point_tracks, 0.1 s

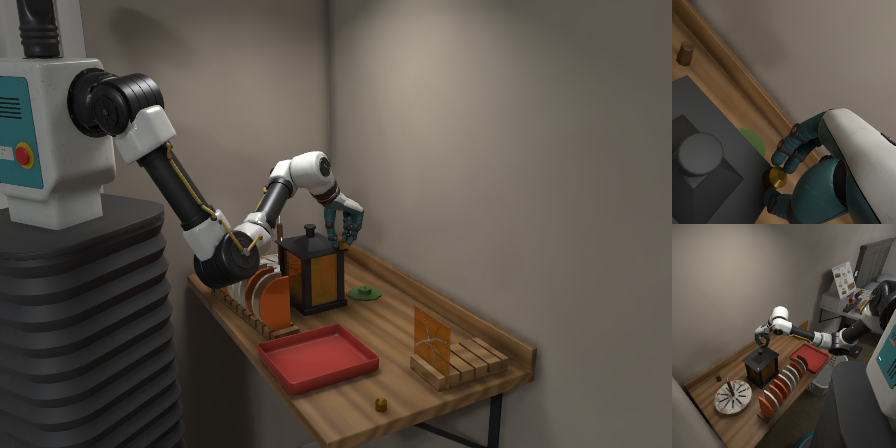R 13 41 1509, 2 96 29, 71 -22 68, 23, tips 15 27 125, 24 65 125, 6 65 125, -10 40 62, -21 39 55. Base. Camera 666, -1 -95 -30
0: (339.4, 191.8, 1.474)
1: (334.0, 241.8, 1.494)
2: (346.3, 237.7, 1.523)
3: (0.015, 0.027, 0.125)
4: (0.024, 0.065, 0.125)
5: (0.006, 0.065, 0.125)
6: (-0.010, 0.040, 0.062)
7: (-0.021, 0.039, 0.055)
base: (0.000, 0.000, 0.000)

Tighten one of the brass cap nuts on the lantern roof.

0: (339.5, 192.2, 1.473)
1: (337.3, 242.8, 1.489)
2: (342.7, 237.2, 1.529)
3: (0.014, 0.028, 0.124)
4: (0.024, 0.066, 0.126)
5: (0.006, 0.066, 0.125)
6: (-0.010, 0.040, 0.064)
7: (-0.021, 0.040, 0.056)
